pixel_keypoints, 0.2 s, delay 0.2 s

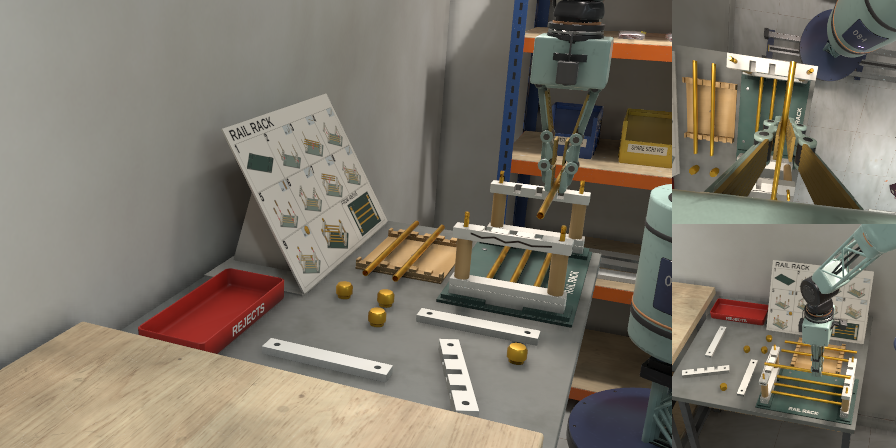R 385 -80 1311, -3 94 33, 92 15 -36, 10. Base. Camera 1316, 3 -95 -32

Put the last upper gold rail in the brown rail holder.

R718312500704413499715414502 B500500500
